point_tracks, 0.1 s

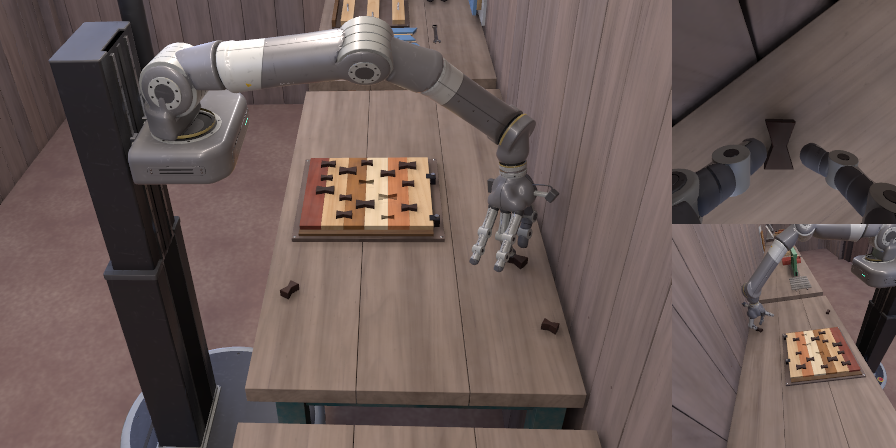R 416 46 1611, 15 90 42, -69 40 -61, 27, tips 0 -27 176, 30 122 159, 0 24 178, -30 125 157. Base. Camera 1077, -4 -80 -60
0: (513.4, 195.5, 1.560)
1: (521.0, 238.8, 1.625)
2: (510.1, 247.3, 1.596)
3: (0.000, -0.027, 0.176)
4: (0.030, 0.122, 0.159)
5: (0.000, 0.024, 0.178)
6: (-0.030, 0.125, 0.157)
base: (0.000, 0.000, 0.000)

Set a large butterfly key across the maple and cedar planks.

0: (513.2, 195.5, 1.561)
1: (521.2, 238.8, 1.625)
2: (510.3, 247.3, 1.597)
4: (0.030, 0.125, 0.157)
6: (-0.030, 0.124, 0.157)
